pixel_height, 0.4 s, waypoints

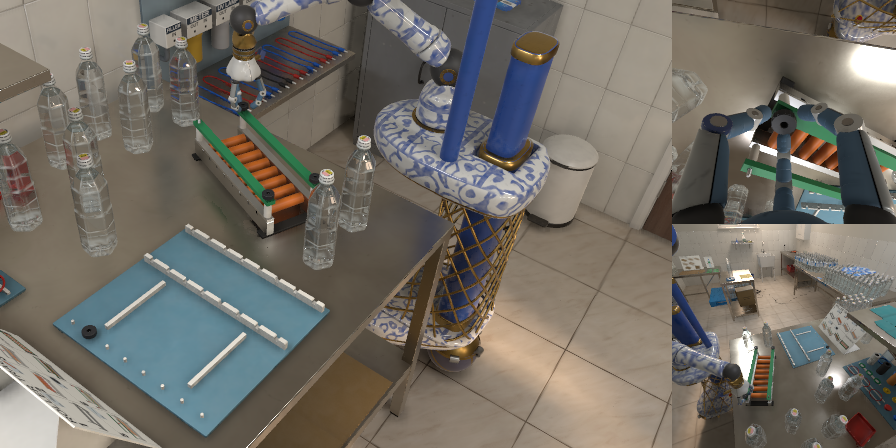R -166 1062 1696, -1 100 0, 54 0 -84, 35, tips 0 -25 147, 23 13 147, -21 12 146. Base. Camera 1200, 6 66 75, 100 -9 0

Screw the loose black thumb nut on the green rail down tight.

R242103136499551500490t500505499i494496499m506497499
